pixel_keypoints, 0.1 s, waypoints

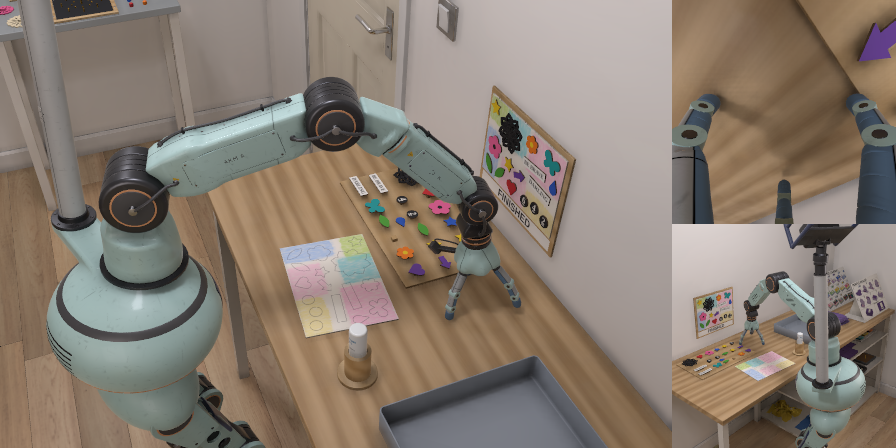R 305 152 1590, 14 79 60, 80 -45 40, 142, tips 0 -83 146, 71 40 146, -71 41 147. Base. Camera 1968, -1 -76 -65

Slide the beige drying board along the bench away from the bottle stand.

R633534509606625510660570508t500505502i502500499m500500500 B500500500
